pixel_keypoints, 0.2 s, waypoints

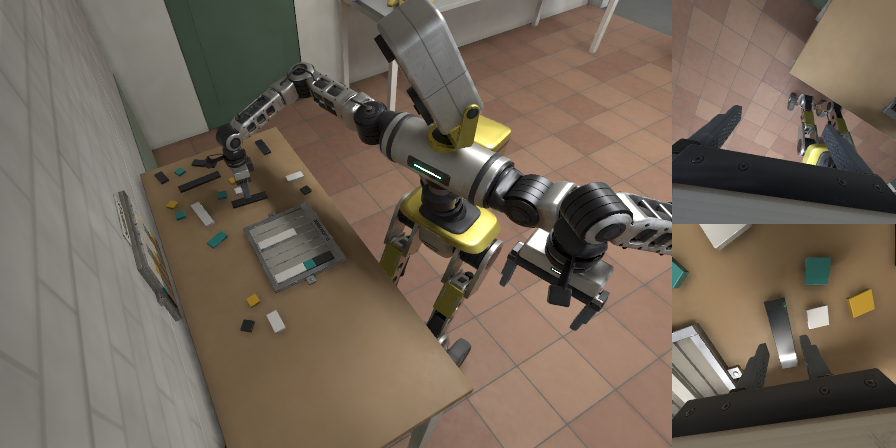R -300 -113 1344, 6 66 75, -39 -68 62, 43. L 334 123 663, 5 65 75, -72 -50 48, 110. Base. Camera 975, -5 -66 -75

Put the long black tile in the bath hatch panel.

R403414512413465509409444513 B500500500
